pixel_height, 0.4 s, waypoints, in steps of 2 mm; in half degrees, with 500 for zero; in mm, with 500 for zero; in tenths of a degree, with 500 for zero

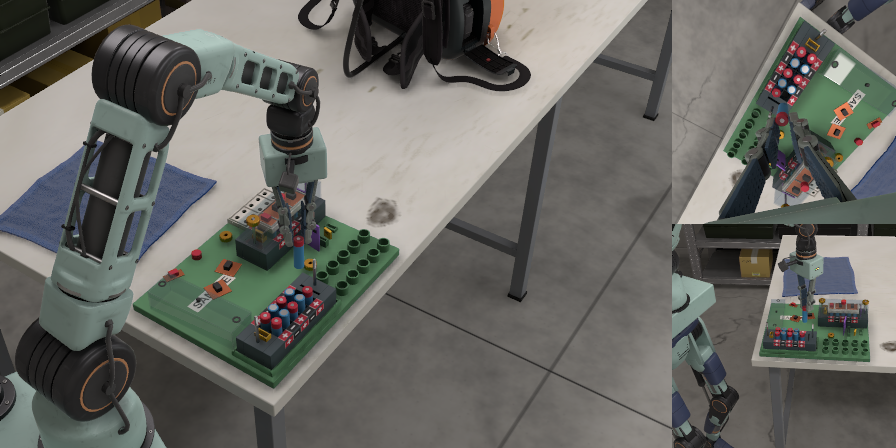R -65 1016 1143, 1 100 0, -97 1 -23, 16. Base. Camera 2066, 0 66 75, 100 0 0

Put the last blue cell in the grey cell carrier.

R293246511500495501495 B500500500
